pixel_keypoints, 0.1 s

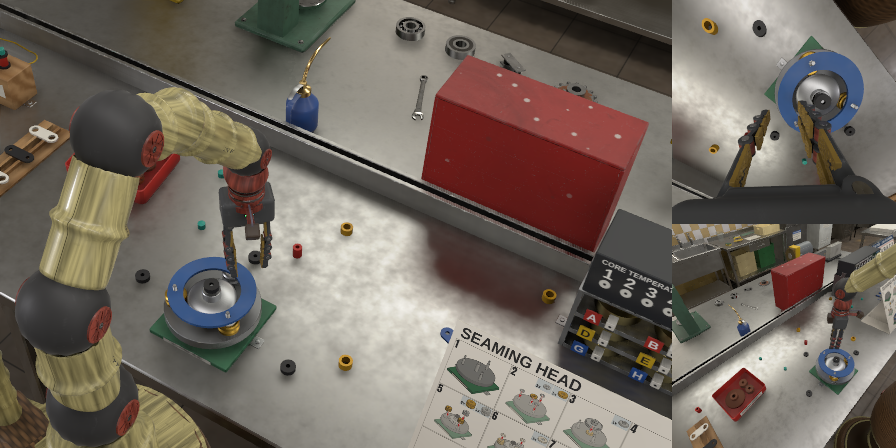R -164 67 1713, -5 67 74, -97 13 -19, 46. Base. Camera 1467, 5 -68 -73

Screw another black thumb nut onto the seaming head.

R415453525431510527401527521 B500500500
